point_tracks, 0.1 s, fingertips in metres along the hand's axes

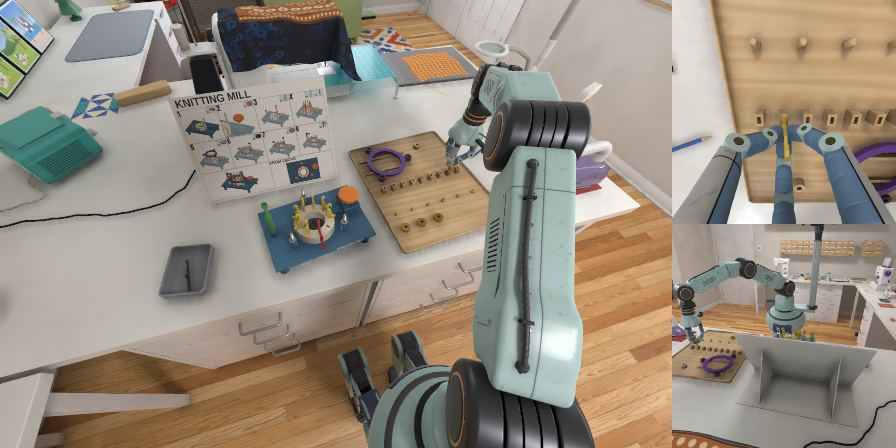R 376 -204 832, -1 56 83, -98 -15 9, 1, tips 0 -8 147, 9 6 146, -6 3 146. Camera 642, 0 -55 -83
0: (467.4, 128.0, 0.733)
1: (454.5, 160.5, 0.831)
2: (447.9, 159.6, 0.833)
3 thumb: (0.000, -0.008, 0.147)
4 index: (0.009, 0.006, 0.146)
5 middle: (-0.006, 0.003, 0.146)

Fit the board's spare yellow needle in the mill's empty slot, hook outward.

0: (467.4, 128.0, 0.733)
1: (454.4, 160.5, 0.831)
2: (448.1, 159.7, 0.833)
3 thumb: (0.000, -0.004, 0.145)
4 index: (0.003, 0.002, 0.144)
5 middle: (-0.003, 0.002, 0.144)
